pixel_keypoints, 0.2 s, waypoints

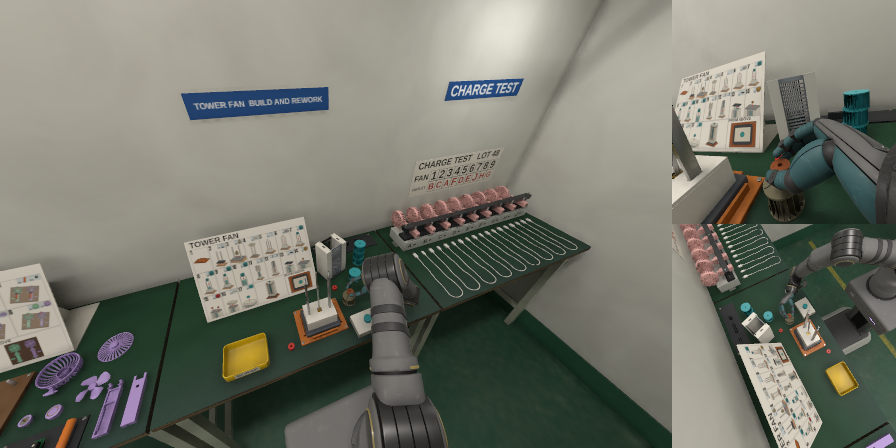R 54 252 848, -85 50 16, -28 -69 67, 17, tips 12 23 104, 20 52 105, 5 55 106. Base. Camera 775, 0 -80 -60

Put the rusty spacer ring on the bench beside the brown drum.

R541576501514602507512594496t500502500i500501501m500497499 B500500500
